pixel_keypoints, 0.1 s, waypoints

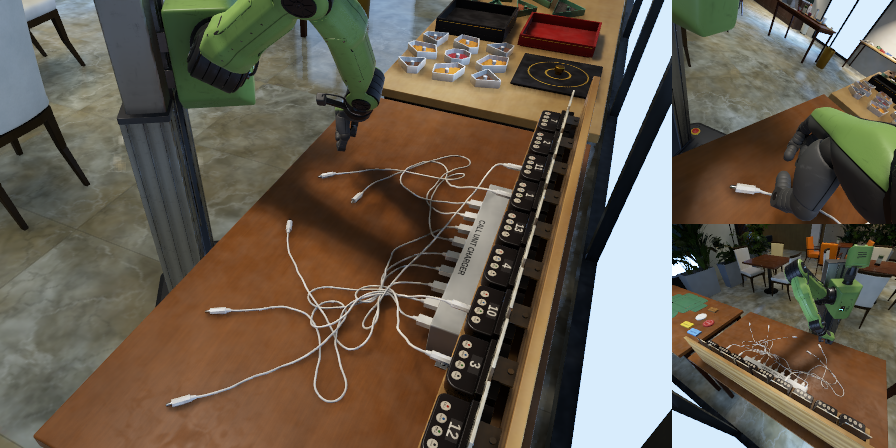R 7 -181 1217, -15 77 62, -4 -63 77, 7, tips 17 31 106, 18 63 108, 6 43 74, -10 40 66. Base. Camera 1536, 1 -76 -65

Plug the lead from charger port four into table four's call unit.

R511314502502387504502381500t500500500i500499500m500500500r500500500 B500500501
